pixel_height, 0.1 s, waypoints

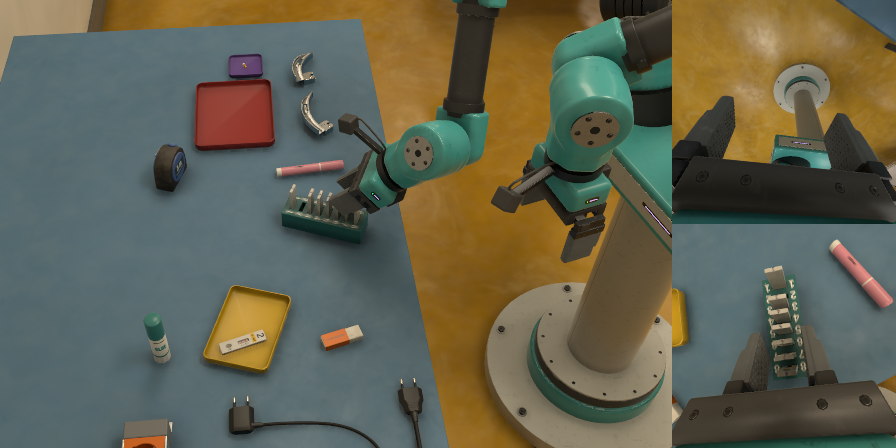R 22 944 918, -67 71 20, 29 1 96, 36. L 285 761 694, 0 100 0, -35 0 94, 94. Camera 1030, 1 74 67, 100 -1 0

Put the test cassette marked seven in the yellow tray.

R345193086500500500481 L554221269
